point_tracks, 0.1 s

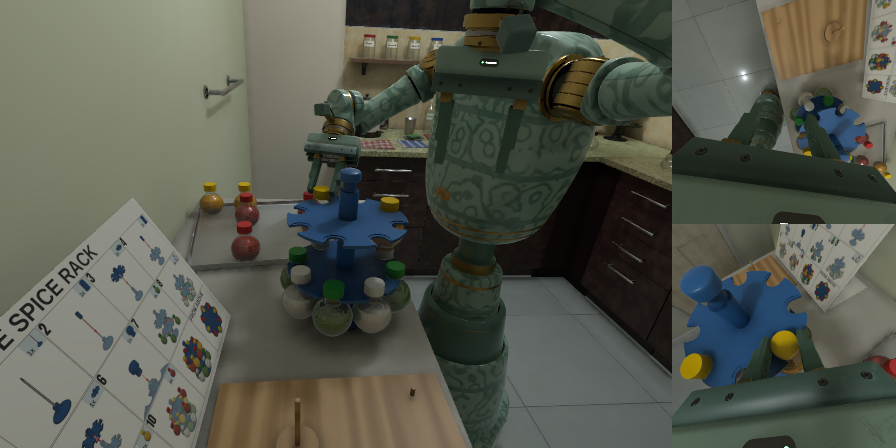R -28 -73 792, -23 90 -38, -96 -15 22, 35. L 163 -81 471, -5 90 43, -93 -20 31, 60. Base. Camera 510, 4 -90 -42
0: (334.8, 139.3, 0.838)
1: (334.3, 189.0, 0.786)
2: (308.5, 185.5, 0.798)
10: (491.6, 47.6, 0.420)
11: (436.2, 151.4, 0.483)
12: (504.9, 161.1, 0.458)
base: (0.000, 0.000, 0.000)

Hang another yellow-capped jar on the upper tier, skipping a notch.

0: (335.9, 141.6, 0.840)
1: (333.2, 191.0, 0.790)
2: (312.1, 188.1, 0.800)
10: (491.4, 47.5, 0.420)
11: (436.0, 151.3, 0.484)
12: (504.6, 160.9, 0.459)
